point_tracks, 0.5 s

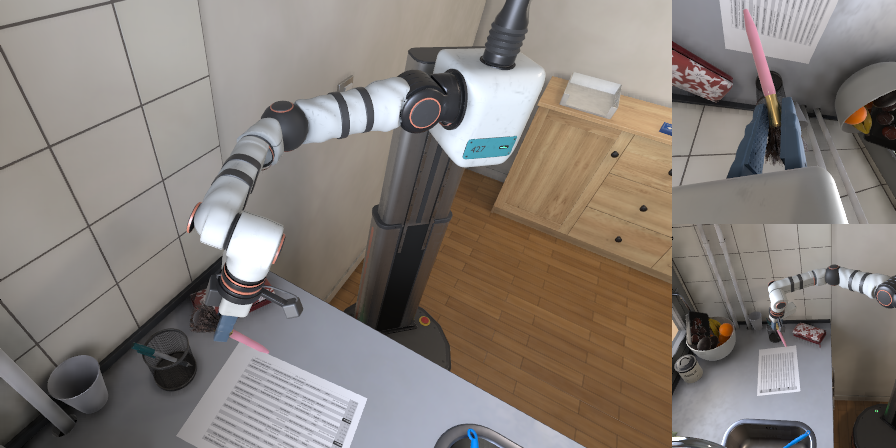R -188 178 656, -39 74 54, 17 64 -75, 21. Camera 1700, 7 -72 -69
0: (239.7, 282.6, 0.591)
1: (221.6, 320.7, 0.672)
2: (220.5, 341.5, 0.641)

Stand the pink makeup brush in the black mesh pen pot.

0: (180.8, 277.4, 0.579)
1: (138.6, 315.3, 0.630)
2: (136.7, 326.3, 0.615)
